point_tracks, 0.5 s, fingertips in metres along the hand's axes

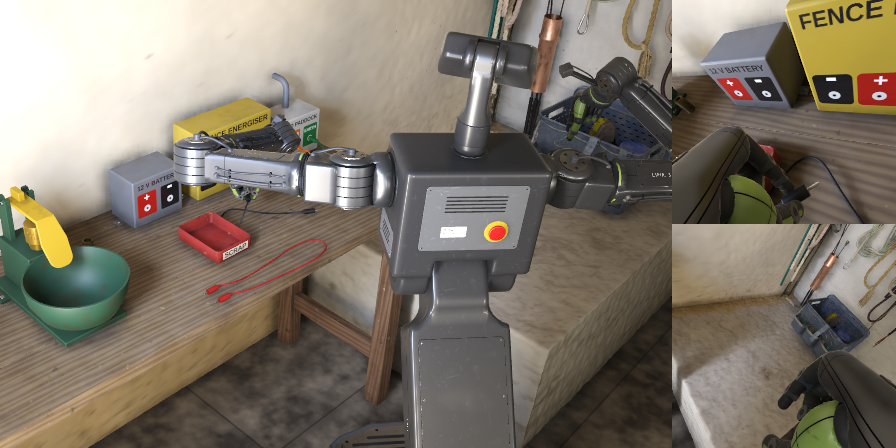R 554 -220 1985, -24 79 56, 17 -53 83, 15, tips 15 26 124, 15 69 125, 6 43 74, -10 40 66, -21 39 60. L -219 -70 2080, 3 70 71, 100 0 -4, 1, tips 17 -35 124, 16 -57 126, 6 -45 63, -10 -43 56, -22 -42 51. Base. Camera 1181, 8 -83 -55
0: (590.2, 84.9, 1.918)
1: (569.8, 133.2, 1.971)
2: (568.9, 126.7, 1.999)
3 thumb: (0.015, 0.026, 0.124)
4 index: (0.015, 0.069, 0.125)
5 middle: (0.006, 0.043, 0.074)
6 ring: (-0.010, 0.040, 0.066)
7 little: (-0.021, 0.039, 0.060)
10: (241.2, 158.2, 1.995)
11: (250.8, 194.8, 2.080)
12: (242.5, 194.8, 2.081)
13 thumb: (0.017, -0.035, 0.124)
14 index: (0.016, -0.057, 0.126)
15 middle: (0.006, -0.045, 0.063)
16 ring: (-0.010, -0.043, 0.056)
17 little: (-0.022, -0.042, 0.051)
base: (0.000, 0.000, 0.000)

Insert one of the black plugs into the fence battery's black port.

0: (590.2, 85.0, 1.918)
1: (569.8, 133.2, 1.971)
2: (568.9, 126.8, 1.999)
4 index: (0.015, 0.068, 0.125)
7 little: (-0.021, 0.039, 0.059)
10: (212.2, 165.4, 1.972)
11: (218.5, 199.2, 2.065)
12: (210.7, 201.8, 2.057)
13 thumb: (0.018, -0.046, 0.121)
14 index: (0.018, -0.046, 0.122)
16 ring: (-0.010, -0.042, 0.056)
17 little: (-0.021, -0.041, 0.052)
